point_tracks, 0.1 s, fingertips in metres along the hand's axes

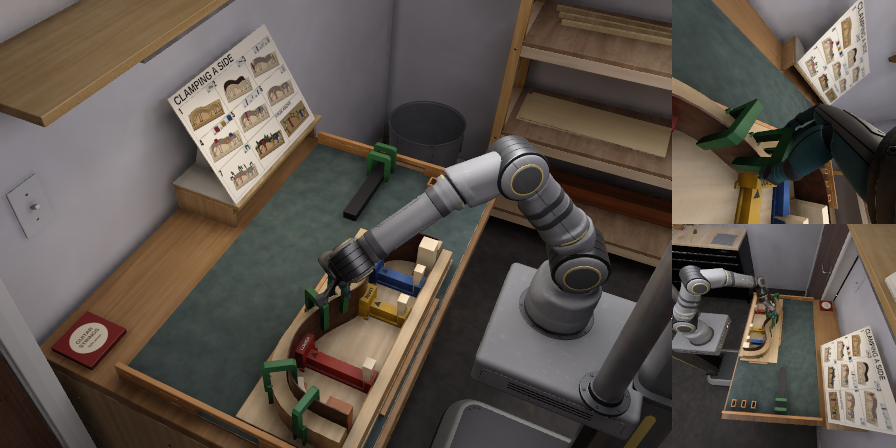R 4 121 1256, 22 61 76, -51 -59 62, 39, tips 12 5 105, 13 75 106, 5 38 53. Base. Camera 1105, 1 -72 -69
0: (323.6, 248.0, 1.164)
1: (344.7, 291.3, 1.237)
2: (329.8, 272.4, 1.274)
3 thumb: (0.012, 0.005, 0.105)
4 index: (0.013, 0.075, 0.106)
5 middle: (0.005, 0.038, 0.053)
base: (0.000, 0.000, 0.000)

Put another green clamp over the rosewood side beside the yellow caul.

0: (322.2, 251.4, 1.169)
1: (342.0, 291.4, 1.247)
2: (331.0, 277.3, 1.275)
3 thumb: (0.016, 0.034, 0.101)
4 index: (0.015, 0.047, 0.103)
